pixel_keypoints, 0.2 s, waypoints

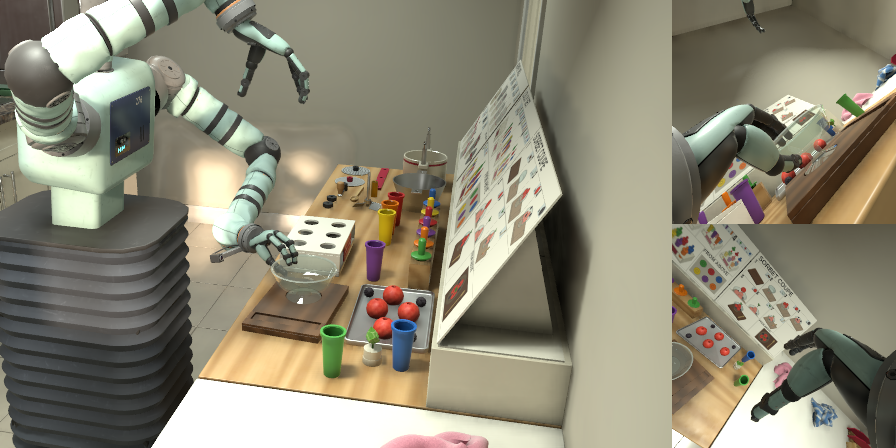R -100 -207 1167, -3 93 37, 98 10 -17, 81, tips 13 -10 103, 18 89 104, 3 90 105. L -102 86 1520, 58 73 -37, -39 65 65, 24, tips 13 -21 104, 18 -58 106, 3 -57 105. Base. Camera 697, 3 -93 -36

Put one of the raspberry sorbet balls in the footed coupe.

R436187500406300500467307500 L420484495445559499454542499t500500500i500500500m500500500
